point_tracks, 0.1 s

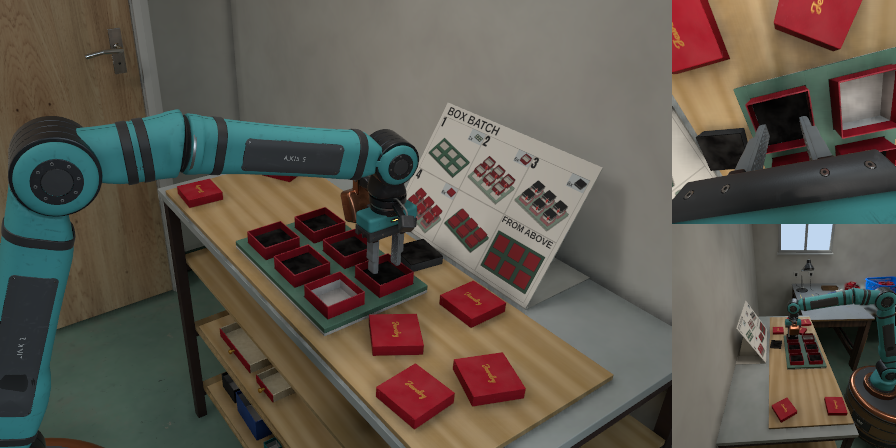R 95 75 1278, 0 87 50, -84 27 -47, 44. Camera 780, 0 -86 -50
0: (386.1, 207.3, 1.218)
1: (396.6, 256.4, 1.293)
2: (370.4, 266.1, 1.263)

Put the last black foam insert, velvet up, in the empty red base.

0: (390.7, 197.2, 1.220)
1: (409.0, 244.1, 1.304)
2: (366.0, 259.1, 1.257)
